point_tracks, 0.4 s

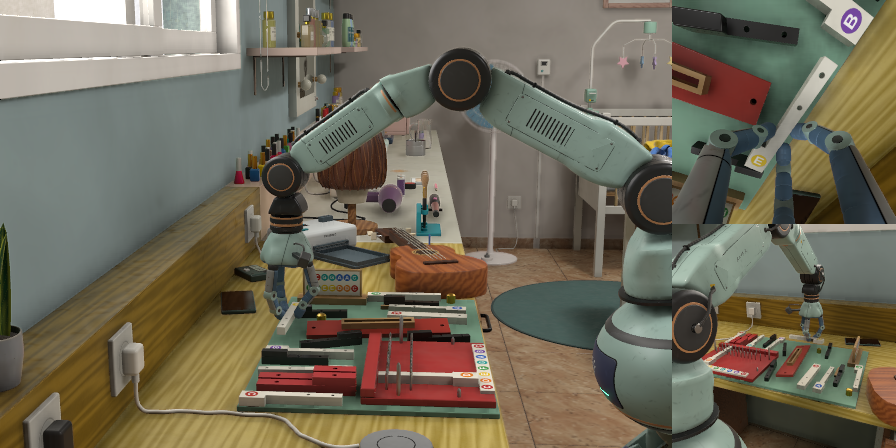R -89 158 1621, 0 98 19, -99 -2 13, 18, tips 0 -19 146, 14 8 146, -14 8 146. Base. Camera 521, -1 -98 -20
0: (285.8, 245.5, 1.598)
1: (296.8, 309.8, 1.619)
2: (276.4, 309.1, 1.624)
3: (0.000, -0.019, 0.146)
4: (0.014, 0.008, 0.146)
5: (-0.014, 0.008, 0.146)
base: (0.000, 0.000, 0.000)

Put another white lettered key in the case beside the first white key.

0: (319.4, 223.9, 1.522)
1: (325.5, 292.2, 1.540)
2: (314.2, 290.5, 1.551)
3: (0.000, -0.012, 0.144)
4: (0.011, 0.003, 0.144)
5: (-0.012, 0.003, 0.144)
